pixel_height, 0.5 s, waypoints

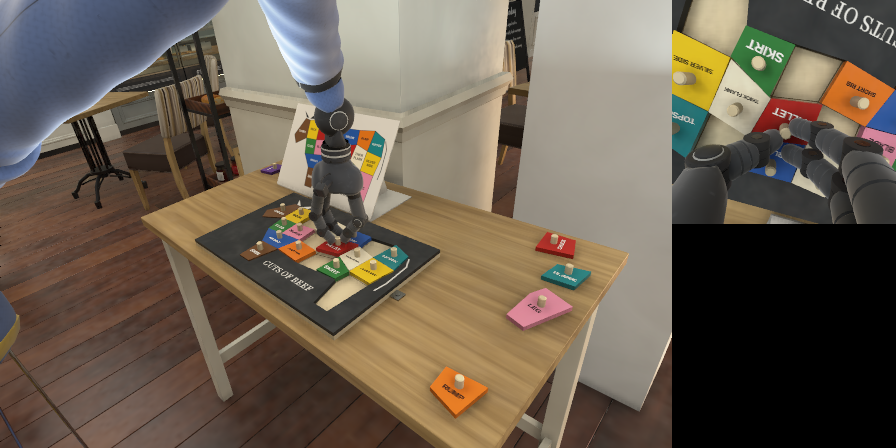R -39 478 795, -6 100 1, -89 -5 46, 1, tips 0 -13 177, 15 14 179, -15 8 177. Base. Camera 529, -5 49 87, 100 10 0

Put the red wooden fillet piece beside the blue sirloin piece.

R339235045500499500499t500503499i500495498m500500501 B500500500
